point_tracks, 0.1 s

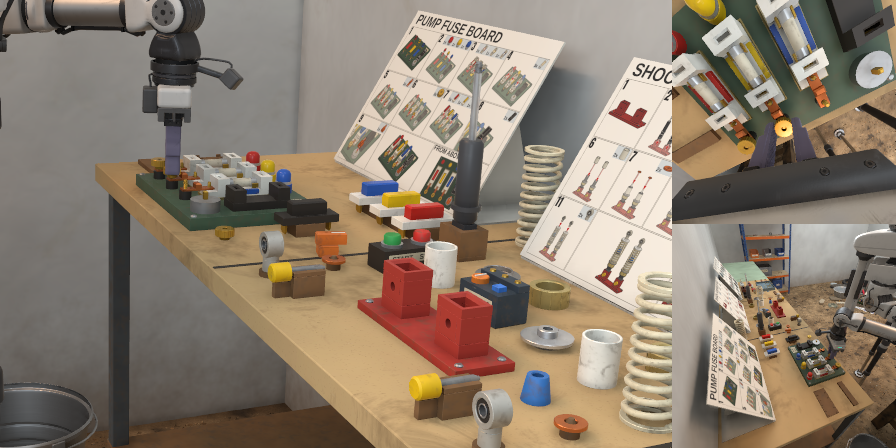R -241 -89 1653, -6 96 27, 15 28 -95, 22. Base. Camera 1208, 6 -96 -28
0: (173.4, 82.1, 1.621)
1: (171.3, 159.8, 1.673)
2: (171.7, 166.3, 1.633)
base: (0.000, 0.000, 0.000)

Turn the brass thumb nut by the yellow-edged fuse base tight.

0: (173.0, 81.1, 1.622)
1: (176.8, 158.3, 1.679)
2: (166.2, 165.8, 1.629)
